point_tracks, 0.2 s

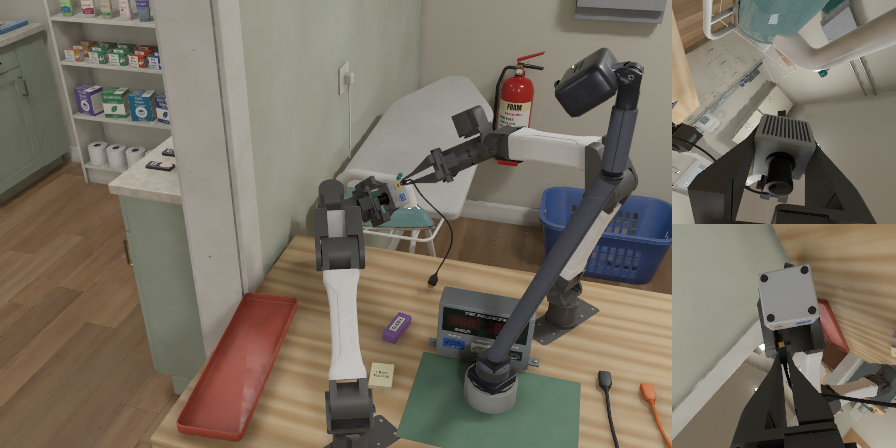R 165 -100 1602, -92 39 6, 39 92 -3, 10. L 131 -64 1677, 90 -33 30, -36 -93 5, 60. Camera 993, -2 -86 -51
0: (454.4, 159.5, 1.595)
1: (403.7, 173.9, 1.603)
2: (408.7, 185.7, 1.602)
10: (344.9, 212.3, 1.641)
11: (383.1, 181.2, 1.679)
12: (394.9, 211.8, 1.675)

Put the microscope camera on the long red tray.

0: (453.4, 161.3, 1.604)
1: (403.8, 177.5, 1.611)
2: (407.1, 185.4, 1.611)
10: (344.9, 212.3, 1.641)
11: (383.9, 183.1, 1.679)
12: (394.2, 209.7, 1.675)
